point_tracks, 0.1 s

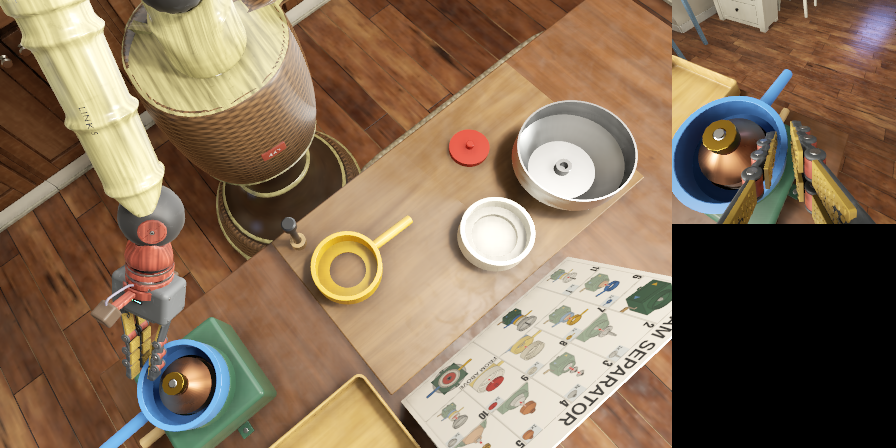R -300 222 764, -22 84 49, -91 -35 20, 17. Camera 939, -11 -34 -94
0: (147.7, 306.1, 0.705)
1: (155.6, 368.3, 0.761)
2: (136.0, 358.7, 0.768)

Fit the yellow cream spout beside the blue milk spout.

0: (147.6, 305.7, 0.703)
1: (155.4, 368.2, 0.759)
2: (135.7, 358.6, 0.766)
